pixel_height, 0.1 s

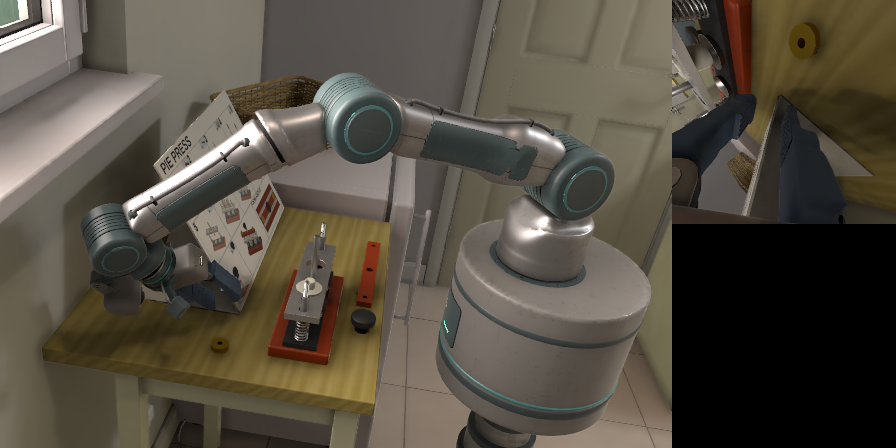R -135 657 912, 47 71 52, -86 51 9, 35. Base. Camera 710, 5 47 88, 99 -11 0

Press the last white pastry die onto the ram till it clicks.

R212295053500500500500 B500500500
